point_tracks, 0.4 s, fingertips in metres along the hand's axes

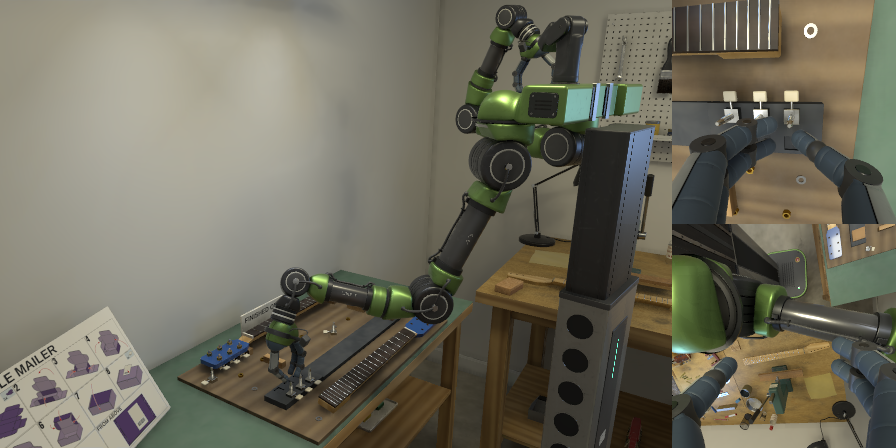R 623 -429 1642, 9 99 12, -72 -2 69, 90, tips 0 -54 146, 12 53 147, -12 53 147. L -118 379 1338, 13 94 32, -64 33 -70, 13, tips 0 16 145, 12 -15 147, -12 -15 147. Base. Camera 1672, 1 -96 -27
0: (533.8, 45.2, 1.627)
1: (553.3, 82.1, 1.604)
2: (518.4, 87.7, 1.680)
3 thumb: (0.000, -0.054, 0.146)
4 index: (0.012, 0.053, 0.147)
5 middle: (-0.012, 0.053, 0.147)
10: (280.5, 331.3, 1.299)
11: (283.7, 376.0, 1.326)
12: (292.9, 369.0, 1.350)
13 thumb: (0.000, 0.016, 0.145)
14 index: (0.012, -0.015, 0.147)
15 middle: (-0.012, -0.015, 0.147)
base: (0.000, 0.000, 0.000)

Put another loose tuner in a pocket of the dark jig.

0: (533.8, 45.2, 1.628)
1: (553.3, 82.1, 1.604)
2: (518.4, 87.8, 1.680)
10: (318.7, 307.1, 1.372)
11: (308.6, 348.3, 1.402)
12: (312.0, 341.5, 1.433)
15 middle: (-0.012, -0.014, 0.147)
